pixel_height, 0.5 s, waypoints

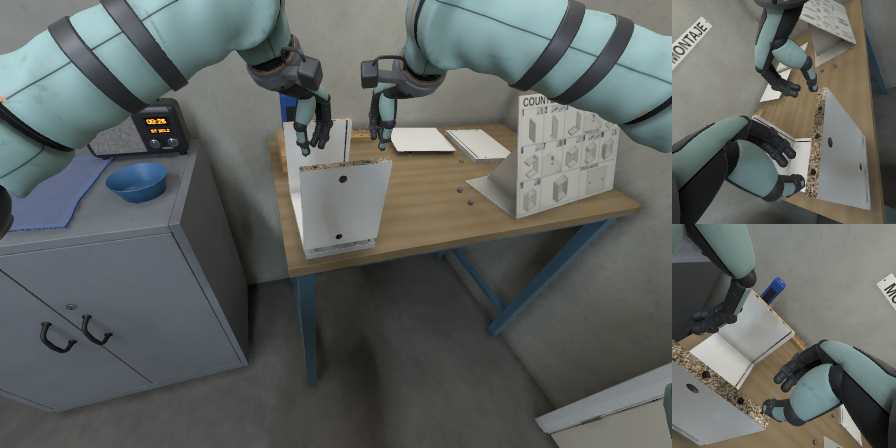R 82 189 421, -1 100 5, -17 -5 98, 20, tips 13 23 105, 17 56 105, 4 55 105. L -29 187 382, -1 100 -1, -49 -1 -87, 18, tips 13 -24 104, 20 -55 105, 5 -55 105. Base. Head -14 32. Camera 442, 3 68 73, 100 -4 0

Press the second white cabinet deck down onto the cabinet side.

R378140249495500498501t500500500i501500500 L314146249501501500499t500501500m500500500 B500500500
